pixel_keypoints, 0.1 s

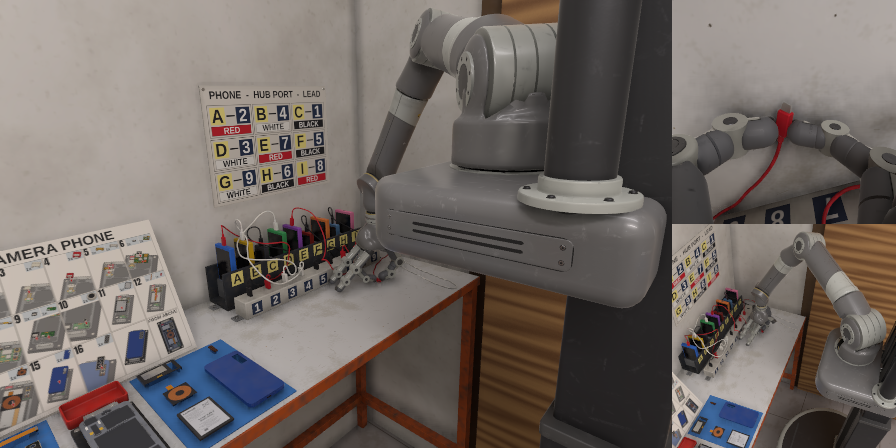R 119 162 1187, 4 96 27, -94 13 -32, 7, tips 0 -17 157, 30 127 155, 0 13 158, -30 125 156. Base. Camera 1267, -4 -96 -27

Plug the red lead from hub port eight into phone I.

R539523500543581499537582501t500501499i500500500m500499499r500500500 B500500500
